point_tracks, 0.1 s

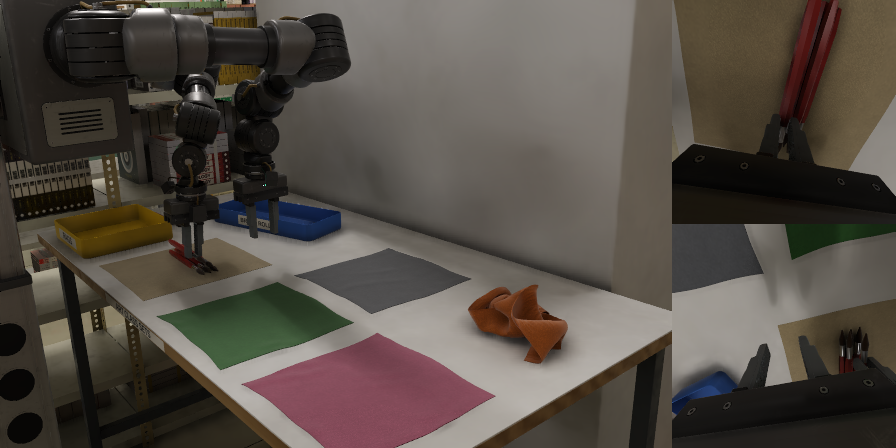R -159 13 1461, 4 96 29, -80 21 -56, 41. L -317 61 1469, -2 97 25, 82 -13 56, 13. Base. Camera 514, -4 -96 -29
0: (258.9, 175.9, 1.426)
1: (274.6, 226.1, 1.478)
2: (250.8, 231.9, 1.444)
10: (190.2, 197.7, 1.438)
11: (199.2, 249.4, 1.478)
12: (185.3, 251.6, 1.460)
base: (0.000, 0.000, 0.000)

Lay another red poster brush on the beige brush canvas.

0: (258.9, 175.9, 1.426)
1: (274.7, 226.1, 1.478)
2: (250.8, 231.9, 1.444)
10: (190.8, 198.5, 1.440)
11: (199.0, 250.2, 1.478)
12: (186.6, 252.3, 1.462)
